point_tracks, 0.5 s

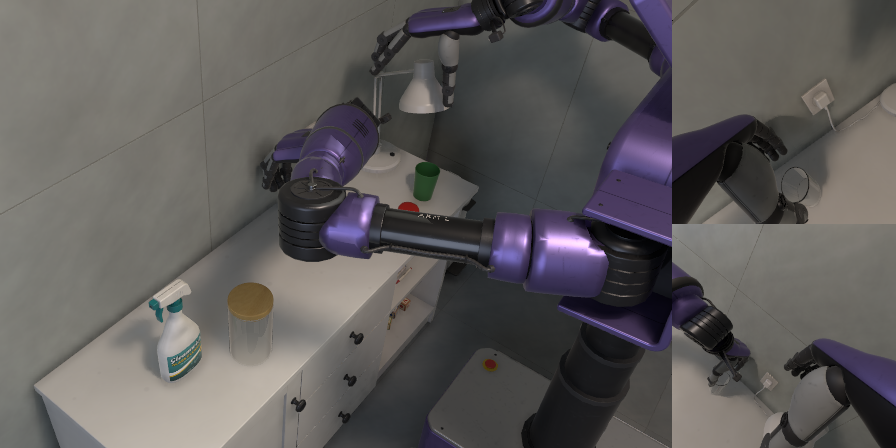R 193 -356 1750, -24 70 67, -88 -45 16, 168, tips 26 -19 216, 37 182 218, 7 183 219, -22 184 213, -49 181 180. L -82 -93 1866, -8 74 67, 80 44 -40, 113, tips 26 -13 218, 37 -151 219, 7 -152 219, -22 -153 213, -48 -156 191. Camera 1330, 8 -74 -67
0: (427.5, 39.3, 1.669)
1: (445.6, 97.1, 1.735)
2: (378.5, 65.8, 1.764)
3: (0.026, -0.019, 0.216)
4: (0.037, 0.182, 0.218)
5: (0.007, 0.183, 0.219)
6: (-0.022, 0.184, 0.213)
7: (-0.049, 0.181, 0.180)
10: (306.7, 151.9, 1.786)
11: (324.2, 198.8, 1.840)
12: (285.4, 177.8, 1.893)
13: (0.026, -0.013, 0.218)
14: (0.037, -0.151, 0.219)
15: (0.007, -0.152, 0.219)
16: (-0.022, -0.153, 0.213)
17: (-0.048, -0.156, 0.191)

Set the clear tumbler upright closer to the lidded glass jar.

0: (427.5, 39.3, 1.670)
1: (445.6, 97.1, 1.735)
2: (378.5, 65.8, 1.765)
3: (0.026, -0.018, 0.216)
10: (305.8, 168.4, 1.819)
11: (321.1, 212.7, 1.876)
12: (286.8, 193.6, 1.924)
13: (0.026, -0.022, 0.218)
14: (0.037, -0.144, 0.219)
15: (0.007, -0.147, 0.219)
16: (-0.022, -0.147, 0.213)
17: (-0.048, -0.150, 0.191)
